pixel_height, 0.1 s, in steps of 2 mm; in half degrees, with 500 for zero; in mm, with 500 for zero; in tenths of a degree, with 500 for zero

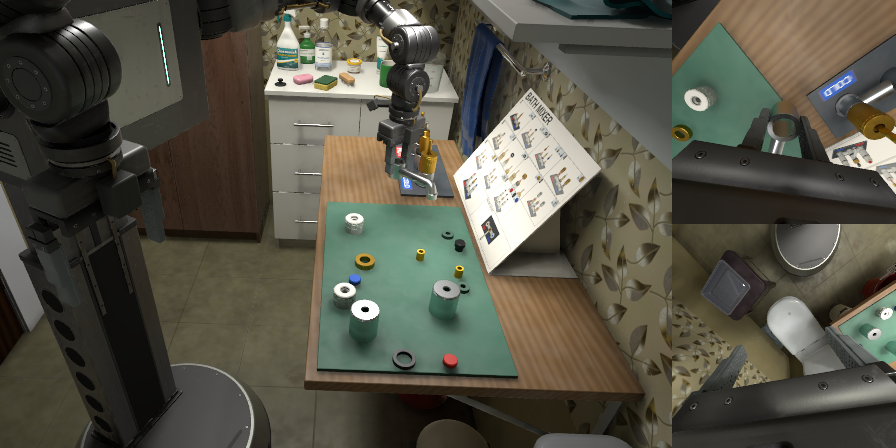R -229 351 416, 0 100 0, 44 0 90, 110. L 169 567 1056, -1 100 0, 78 1 62, 39. Base. Camera 1561, 2 58 82, 100 -4 0

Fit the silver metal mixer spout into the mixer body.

R115259605500500500500 L400156503500528499491 B500500500
